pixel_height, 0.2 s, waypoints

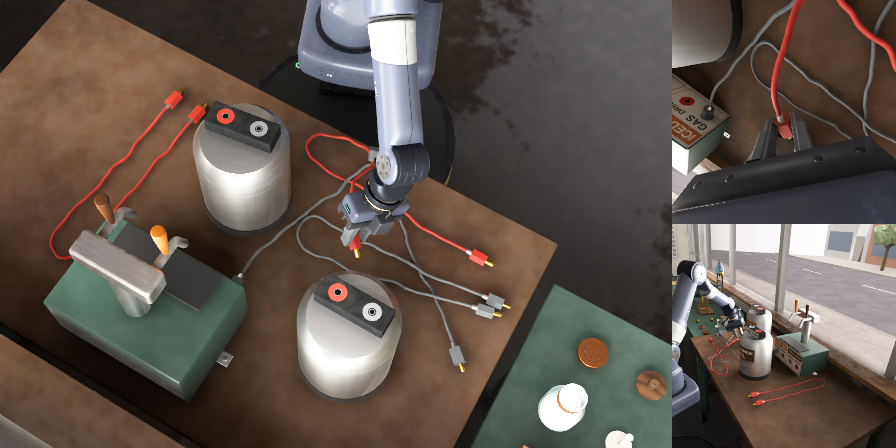R 77 1486 649, -30 94 -17, 87 35 35, 22. Camera 1590, 3 91 41, 100 -3 0

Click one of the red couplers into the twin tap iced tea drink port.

R319240104496519515478
